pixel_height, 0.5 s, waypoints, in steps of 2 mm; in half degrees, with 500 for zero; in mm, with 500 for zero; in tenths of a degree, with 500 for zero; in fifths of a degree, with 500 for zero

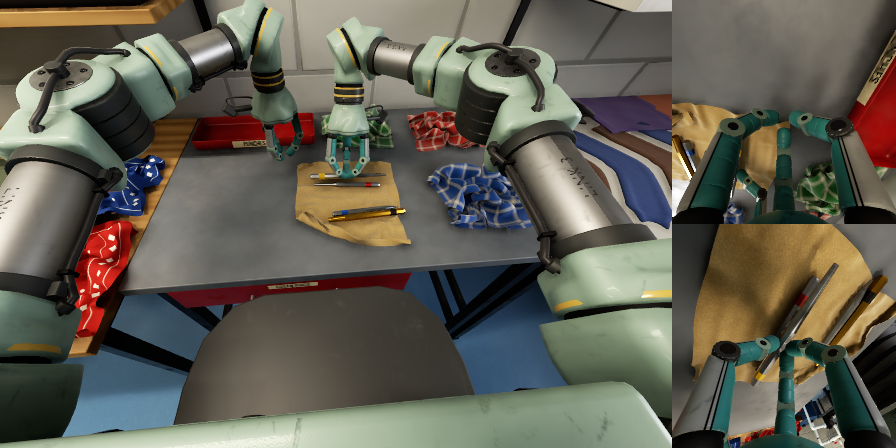R 26 387 458, 0 95 -32, -1 -32 -95, 6, tips 0 -15 145, 6 7 143, -6 8 143. L -129 367 515, 0 100 0, -72 0 69, 15, tips 0 16 146, 14 -7 147, -13 -8 147. Base. Head -5 51. Camera 1207, 0 79 62, 100 0 0

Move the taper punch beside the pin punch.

R343173404498500500494t500512494i489490491m510490491 L282150420500500500501t500500501i500500500m499500500 B500500500
